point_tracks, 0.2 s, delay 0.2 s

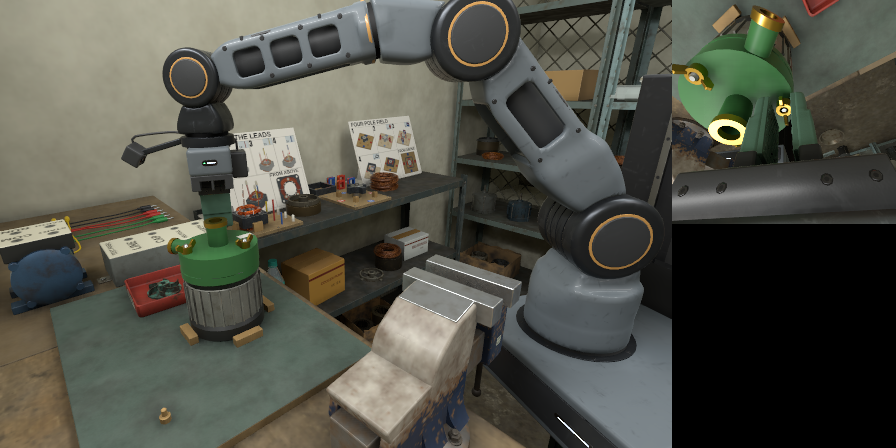R -172 -12 554, 2 94 34, -28 -32 91, 15. Base. Camera 1259, -2 -94 -34
0: (206.2, 131.4, 0.514)
1: (217.3, 218.8, 0.538)
2: (217.3, 211.7, 0.570)
base: (0.000, 0.000, 0.000)

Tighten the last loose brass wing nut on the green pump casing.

0: (207.4, 130.4, 0.512)
1: (217.9, 218.2, 0.537)
2: (218.0, 210.9, 0.569)
